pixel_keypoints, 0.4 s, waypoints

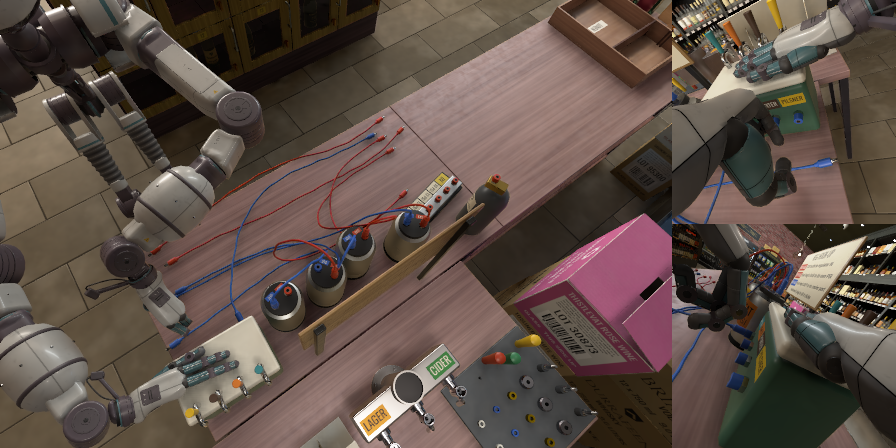R -355 396 983, 38 19 90, 84 -47 -26, 33, tips 65 130 91, 37 178 120, 6 190 126. L -439 264 1025, -13 50 86, -80 -56 21, 10, tips 24 -36 133, 26 -80 135, 8 -54 93. Base. Camera 1184, 4 -40 -91

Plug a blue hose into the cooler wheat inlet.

R332739535362731528372723533t501499501i500498502m504491509 L335631547342646542348653544t501501500i500500500m500500500 B500500500
